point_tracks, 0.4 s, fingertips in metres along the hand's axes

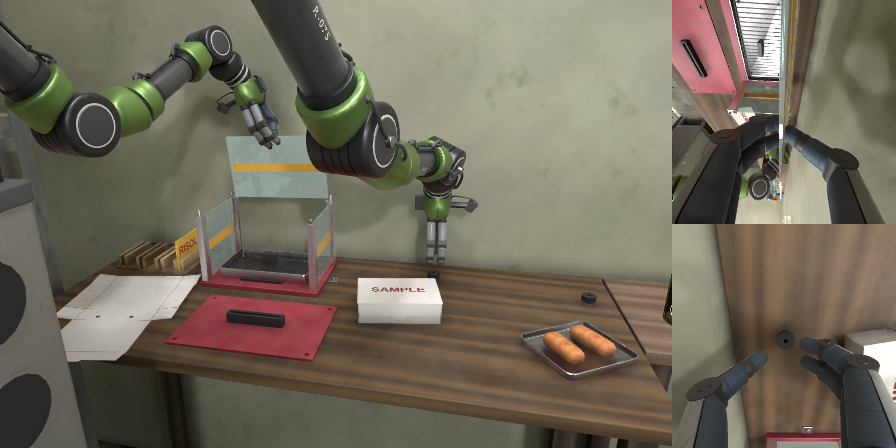R 219 64 1101, 2 95 32, -14 32 -94, 34, tips 0 -26 145, 12 25 146, -12 25 147. L -142 -191 1122, 45 88 17, 29 -32 90, 0, tips 0 6 144, 12 -8 146, -12 -8 146. Base. Camera 488, -2 -94 -33
0: (435.7, 200.0, 1.062)
1: (432.8, 247.4, 1.126)
2: (434.0, 256.6, 1.076)
3 thumb: (0.000, -0.026, 0.145)
4 index: (0.012, 0.025, 0.146)
5 middle: (-0.012, 0.025, 0.147)
10: (247.0, 89.9, 1.101)
11: (274.1, 138.0, 1.131)
12: (270.5, 139.5, 1.113)
13 thumb: (0.000, 0.006, 0.144)
14 index: (0.012, -0.008, 0.146)
15 middle: (-0.012, -0.008, 0.146)
base: (0.000, 0.000, 0.000)

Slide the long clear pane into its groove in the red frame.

0: (435.6, 200.0, 1.062)
1: (432.8, 247.4, 1.126)
2: (433.9, 256.5, 1.076)
5 middle: (-0.012, 0.025, 0.146)
10: (247.4, 93.6, 1.105)
11: (274.0, 141.7, 1.135)
12: (270.5, 143.2, 1.117)
13 thumb: (0.000, -0.021, 0.127)
14 index: (0.012, 0.017, 0.132)
15 middle: (-0.012, 0.017, 0.131)
